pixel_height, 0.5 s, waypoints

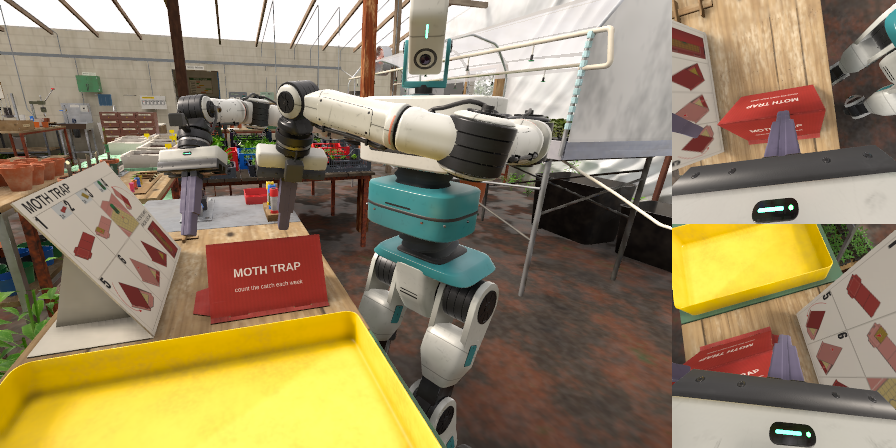R -289 235 644, 3 87 -49, -99 10 12, 0. L -109 235 696, -18 95 26, 95 10 29, 0. Base. Camera 403, 0 32 95, 100 -1 0

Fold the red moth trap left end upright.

R174251127493454511500 L268230151500500500501 B500500500
